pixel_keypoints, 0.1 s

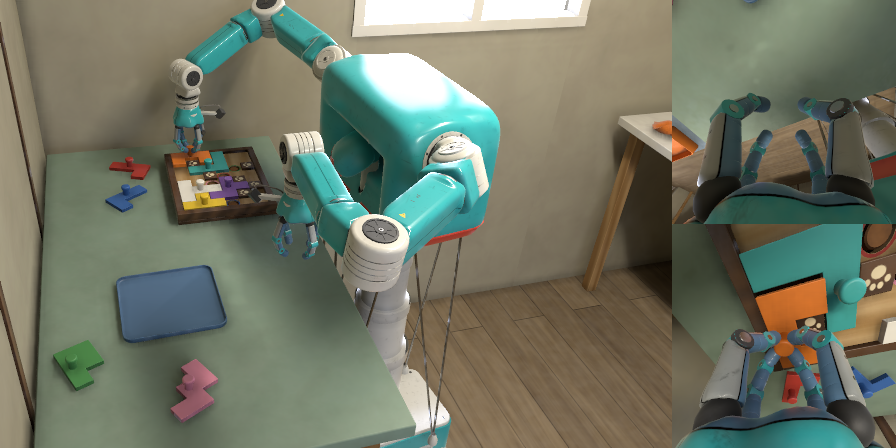R -406 -213 1958, -6 83 55, -68 37 -63, 15, tips 0 -14 122, 14 0 122, 0 15 121, -14 0 122. L -77 45 1404, -7 84 55, -60 -47 64, 45, tips 0 29 123, 29 0 123, 0 -29 123, -29 0 123. Base. Camera 993, 6 -83 -55

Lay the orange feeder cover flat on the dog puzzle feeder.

R352329502357387500351389504t500518489i476502484m501478487r524502484 L462455500452521499469543502t500499500i499500500m500500500r500500500 B500500500
